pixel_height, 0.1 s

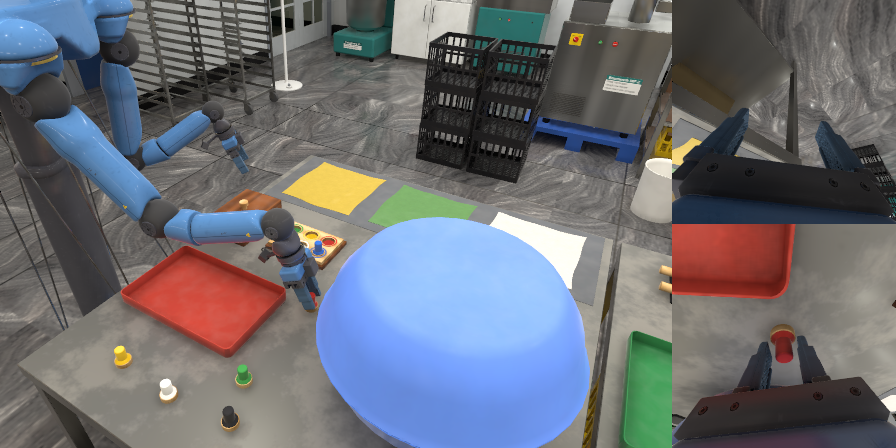R -54 810 826, 33 94 -9, 27 0 96, 37. L -339 812 1539, 37 93 6, -16 0 99, 94. Base. Camera 846, 0 58 82, 100 -1 0

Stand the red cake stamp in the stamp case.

R311297035500500500463
